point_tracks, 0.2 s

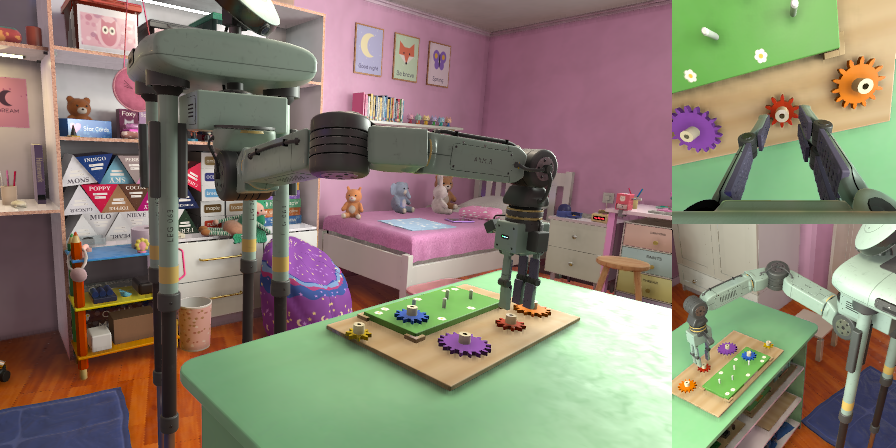R 339 140 865, -4 98 17, 89 -4 45, 36. Base. Camera 1100, 4 -98 -17
0: (520.6, 234.8, 0.844)
1: (502.7, 298.6, 0.852)
2: (524.0, 295.2, 0.877)
base: (0.000, 0.000, 0.000)

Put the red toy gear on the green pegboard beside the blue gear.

0: (518.4, 243.4, 0.846)
1: (502.8, 306.5, 0.856)
2: (520.0, 303.6, 0.877)
